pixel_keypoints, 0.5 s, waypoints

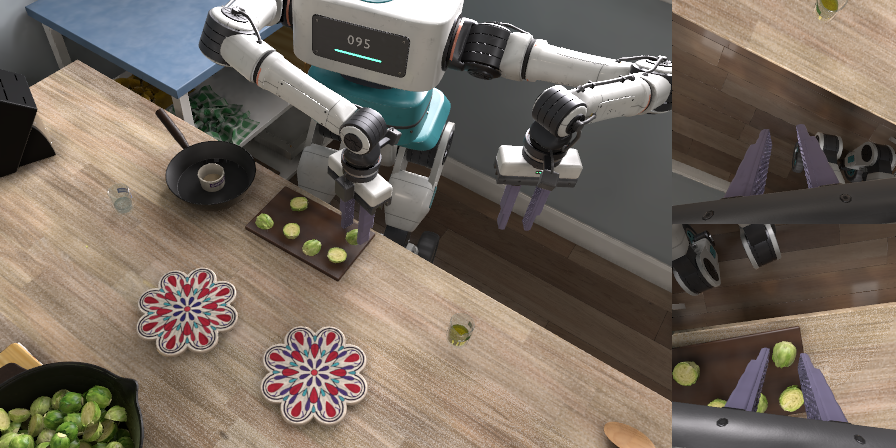R 38 10 1207, -3 63 77, 61 62 -49, 39. L 328 -5 1116, -3 64 77, -100 -5 0, 35. Base. Camera 978, 3 -63 -77

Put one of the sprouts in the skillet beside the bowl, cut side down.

R520452511510500508526525511 L695426500
